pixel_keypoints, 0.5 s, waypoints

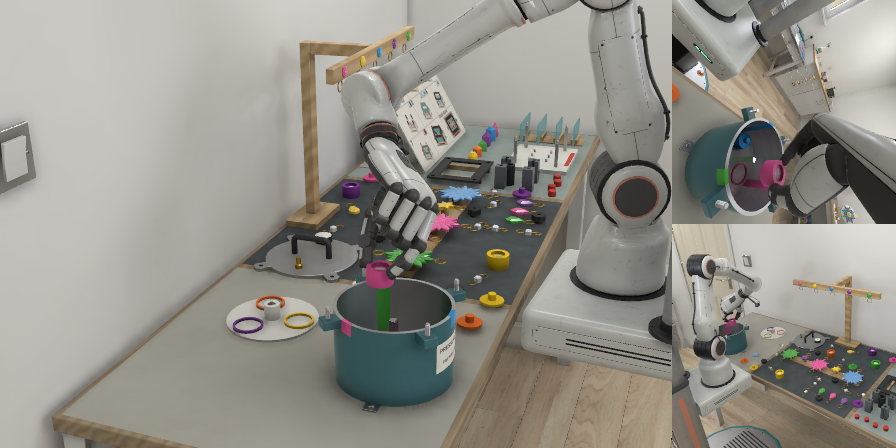R 73 61 1442, -37 93 -3, 71 26 -66, 21, tips 21 37 177, 22 94 178, 9 64 89, -14 61 79, -31 60 72. Base. Camera 790, -3 -93 -37

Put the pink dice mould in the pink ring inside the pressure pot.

R559510474526613468539620475t501514497i502487497m500500500r500500500l501500500 B500500500
